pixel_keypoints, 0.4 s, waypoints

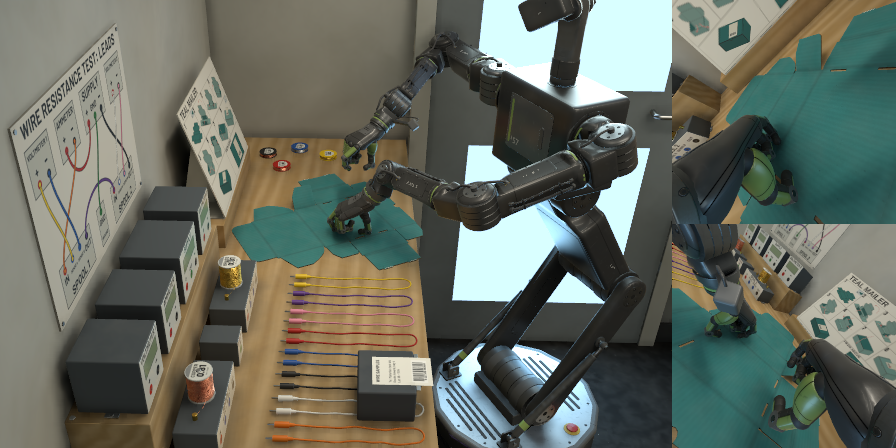R 57 -147 2051, -22 90 37, -78 7 -62, 29, tips 16 17 107, 16 78 107, 6 44 74, -10 40 66, -21 39 60. L 38 29 1958, 0 85 52, 99 6 -10, 25, tips 15 -19 106, 17 -75 106, 6 -44 73, -9 -41 65, -21 -39 58. Base. Camera 1051, 0 -85 -53

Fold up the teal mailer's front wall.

R528360500528420503510421497t501486514i501518516m499513531r499505526l501500515 L513465504523524503504522504t501502501i499498501m500500500r500500500l499500499 B500500500
